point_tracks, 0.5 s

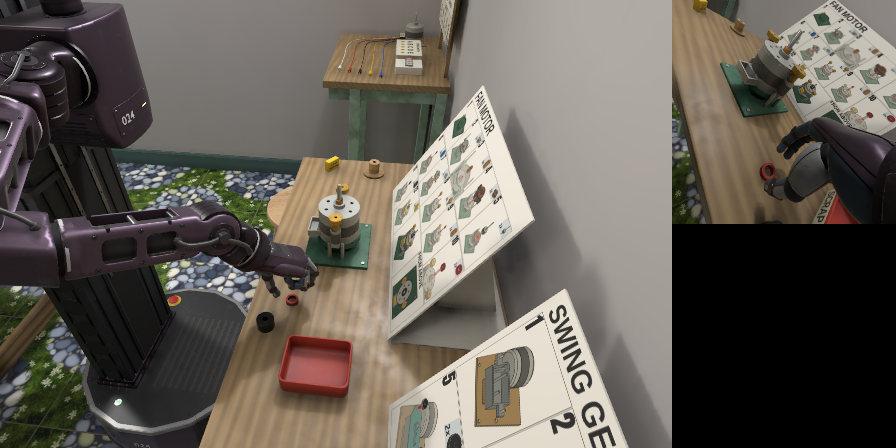R -78 107 726, 3 77 64, 92 -27 28, 34, tips 13 16 105, 20 63 105, 6 62 105, -8 34 56, -18 33 50. Base. Camera 578, 0 -78 -63
0: (281.4, 233.0, 0.649)
1: (273.6, 291.2, 0.718)
2: (304.0, 281.4, 0.734)
3: (0.013, 0.016, 0.105)
4: (0.020, 0.063, 0.105)
5: (0.006, 0.062, 0.105)
6: (-0.008, 0.034, 0.056)
7: (-0.018, 0.033, 0.050)
base: (0.000, 0.000, 0.000)

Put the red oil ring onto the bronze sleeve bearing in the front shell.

0: (283.1, 245.8, 0.665)
1: (275.3, 301.5, 0.735)
2: (305.1, 291.6, 0.750)
7: (-0.018, 0.033, 0.049)
